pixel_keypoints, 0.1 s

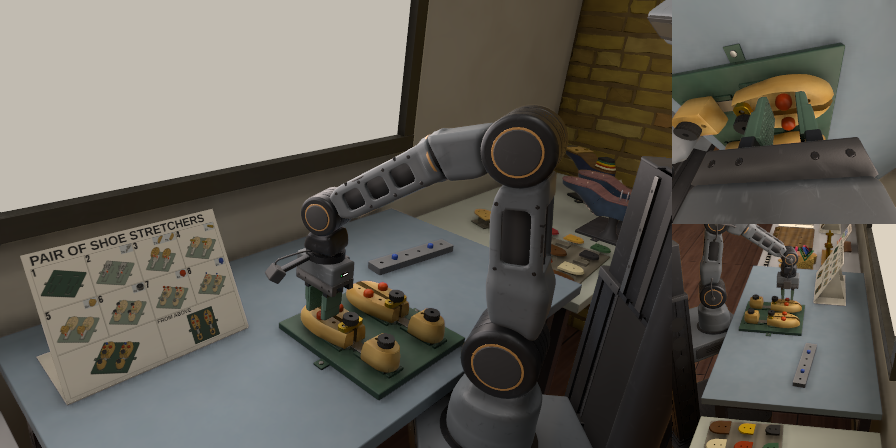R -24 151 977, -6 92 40, -70 -32 64, 29. Base. Camera 600, 5 -92 -40

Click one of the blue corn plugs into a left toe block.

R492514498499613496479594501 B500500500
